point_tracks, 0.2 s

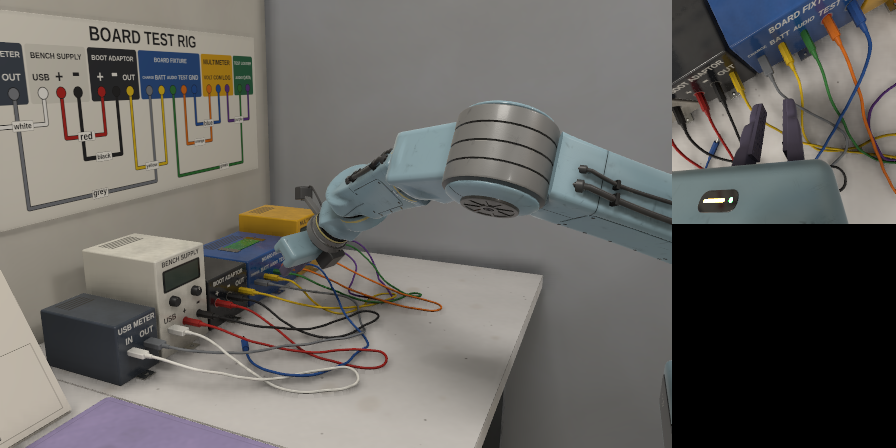R -66 71 998, -52 57 63, 67 -18 72, 21. Base. Camera 393, 0 -97 -24
0: (333.1, 224.5, 0.922)
1: (287.8, 267.2, 0.984)
2: (305.0, 261.7, 1.013)
base: (0.000, 0.000, 0.000)

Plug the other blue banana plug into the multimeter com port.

0: (320.9, 233.9, 0.868)
1: (278.4, 277.0, 0.938)
2: (298.5, 271.6, 0.964)
